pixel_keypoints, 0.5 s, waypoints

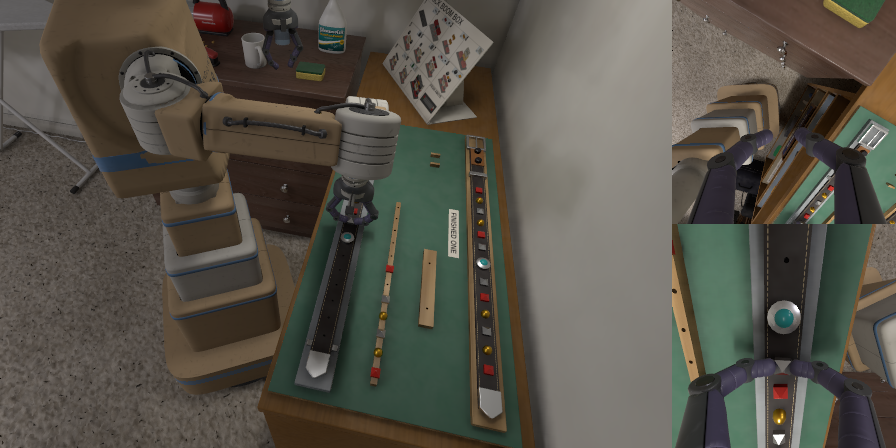R 35 -3 957, -4 65 76, -98 -18 10, 13, tips 0 -16 130, 0 13 130. L -151 -458 1098, -5 65 76, 95 -21 24, 25, tips 0 21 146, 0 -20 147. Base. Camera 757, 4 -65 -76

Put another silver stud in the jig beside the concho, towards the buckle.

R517447501518499502510497501t500503499i500495498 L444193500453258499440261501t500500500i500500500 B500500500
